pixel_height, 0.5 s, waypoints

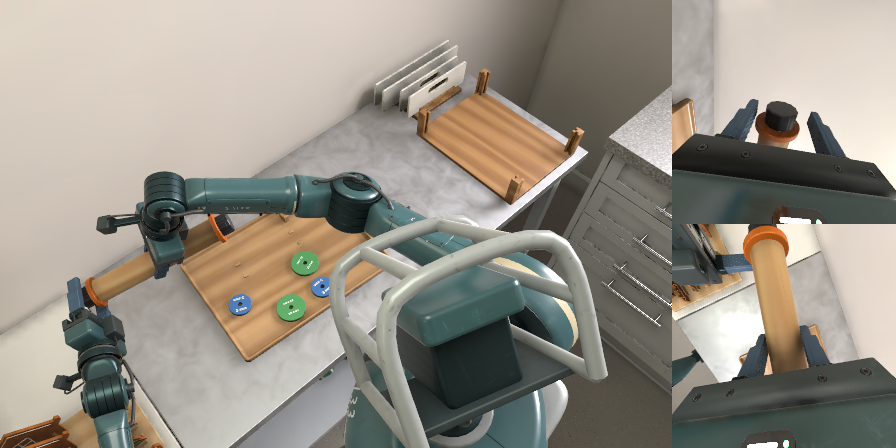R -351 890 560, -34 94 3, -45 -19 87, 44. L -471 919 505, -40 7 91, -25 -97 -3, 70. Base. Camera 1148, -2 81 58, 100 2 0

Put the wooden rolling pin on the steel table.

R168252264500502501488 L089304231500500500500
